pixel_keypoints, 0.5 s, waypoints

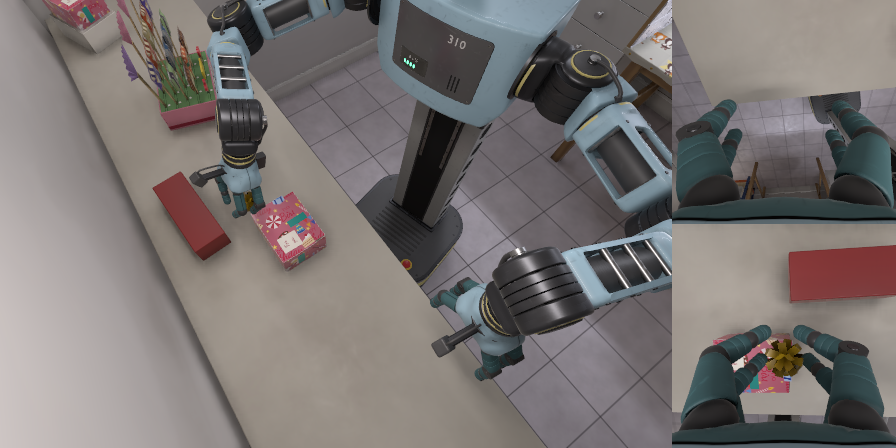R -204 -45 773, -21 56 80, -58 -73 36, 22, tips 19 -20 129, 19 17 128, -19 28 131, -19 -27 131. L 198 159 549, 2 43 90, -45 -80 39, 100, tips 19 58 131, 19 -58 131, -19 -58 131, -19 58 131. Base. Camera 1680, -2 -43 -90

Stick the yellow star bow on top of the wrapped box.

R427424542428487539420470536i500500500m500489498r500511498 L661632500607603501656716498t500500500i500499500m500500500r500500500 B500500500
